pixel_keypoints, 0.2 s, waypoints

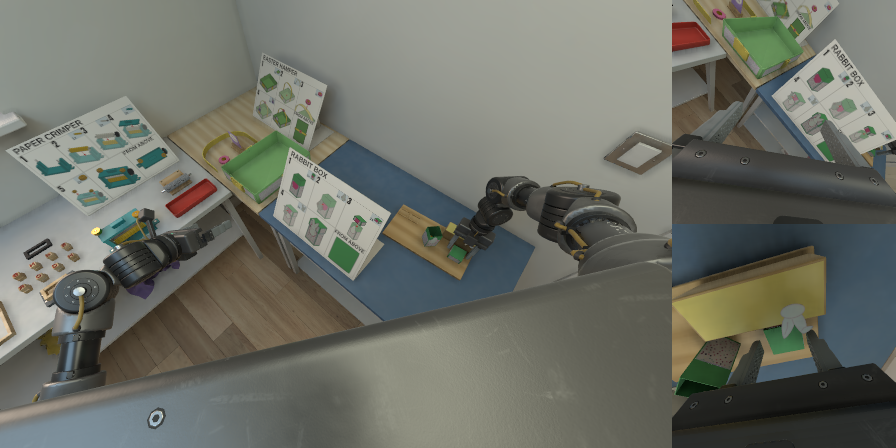R 443 94 908, -14 65 74, 80 52 -31, 60. L -348 7 699, 31 -36 88, 93 -8 -36, 110. Camera 1625, 0 -52 -86

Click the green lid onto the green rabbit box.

R637511516611533513628550516 L336531500
